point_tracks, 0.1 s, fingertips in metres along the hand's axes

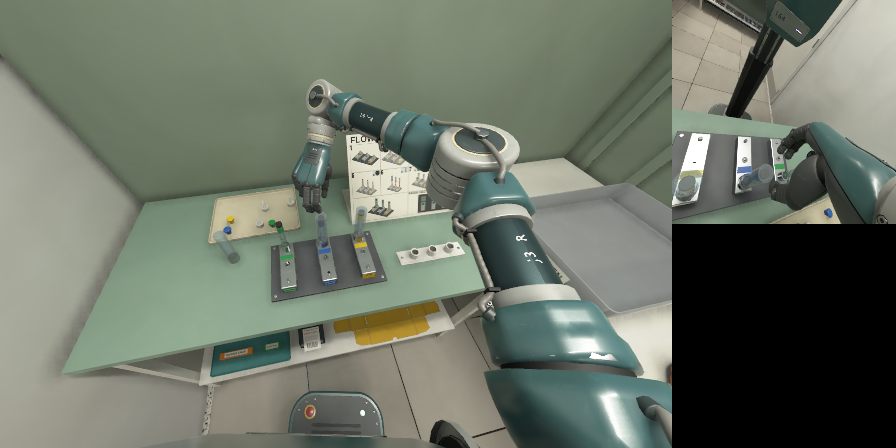R -41 -59 568, 1 65 76, -36 71 -60, 40, tips 15 19 124, 24 74 125, 7 74 126, -10 40 66, -21 38 59. Base. Camera 1477, 0 -64 -77
0: (315.2, 159.0, 0.477)
1: (323.5, 192.5, 0.586)
2: (314.0, 207.8, 0.550)
3 thumb: (0.015, 0.019, 0.124)
4 index: (0.024, 0.074, 0.125)
5 middle: (0.007, 0.074, 0.126)
6 ring: (-0.010, 0.040, 0.066)
7 little: (-0.021, 0.038, 0.059)
base: (0.000, 0.000, 0.000)

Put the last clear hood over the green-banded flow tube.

0: (315.9, 159.4, 0.476)
1: (324.1, 192.9, 0.585)
2: (314.6, 208.2, 0.549)
3 thumb: (0.014, 0.019, 0.124)
4 index: (0.024, 0.073, 0.125)
7 little: (-0.021, 0.039, 0.059)
base: (0.002, 0.004, 0.014)
